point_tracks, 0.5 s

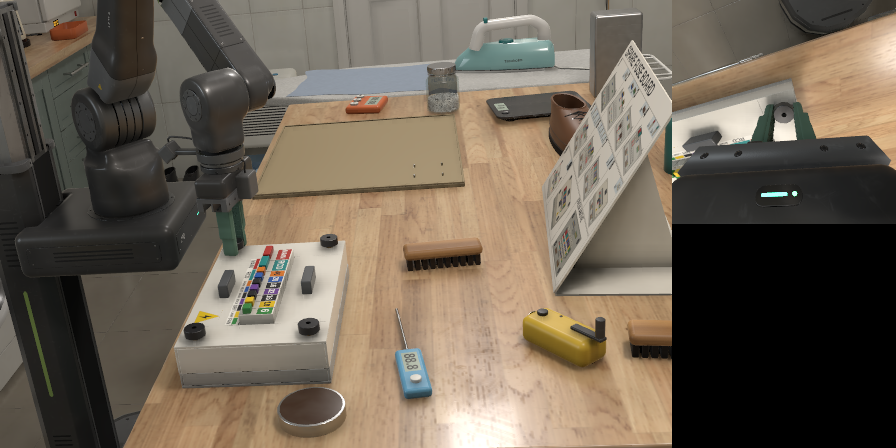R -153 29 1346, 10 92 39, 27 -40 88, 24. Base. Camera 1460, -10 -92 -38
0: (222.0, 167.2, 1.299)
1: (228.2, 248.0, 1.326)
2: (239.1, 235.8, 1.365)
base: (0.000, 0.000, 0.000)

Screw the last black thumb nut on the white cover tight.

0: (221.7, 166.8, 1.299)
1: (231.4, 249.0, 1.320)
2: (235.2, 234.1, 1.371)
